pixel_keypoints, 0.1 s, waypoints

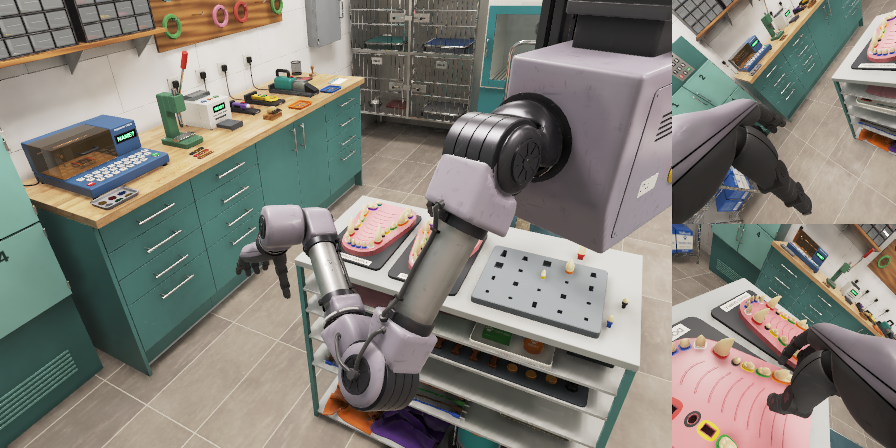R 349 -32 1524, 3 85 52, -85 -25 46, 27, tips 15 17 124, 23 76 125, 5 43 74, -11 40 66, -27 38 59. L -139 123 1016, 5 85 52, 58 39 -71, 96, tips 15 12 123, 26 -105 124, 5 -106 125, -16 -106 122, -40 -102 103. Base. Camera 922, -5 -85 -52

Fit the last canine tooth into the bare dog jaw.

R607435500610487500597482500t500500500i500500500m500500500r500500500l500500500 L429513500450601500424563500 B425420549
